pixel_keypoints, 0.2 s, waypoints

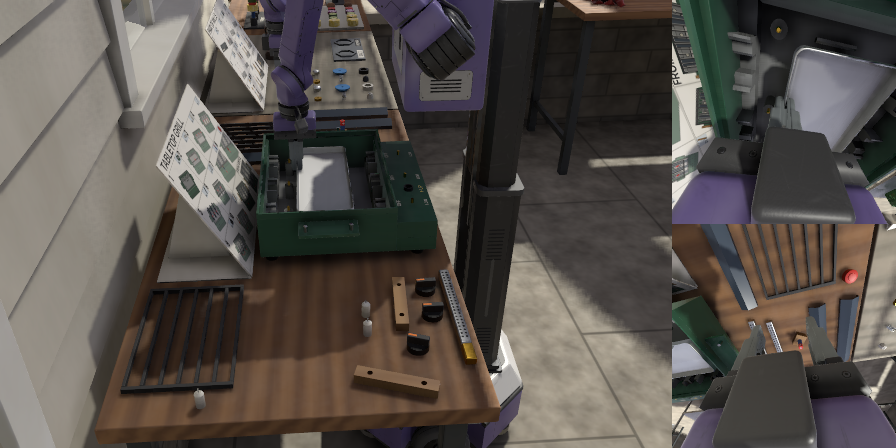R -145 -395 1787, 2 84 53, -1 -53 84, 60. L -92 -143 1565, 2 84 54, 100 -5 3, 2. Base. Camera 814, -2 -84 -53

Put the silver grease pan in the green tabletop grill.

R443214499 L460358513465427513459427513
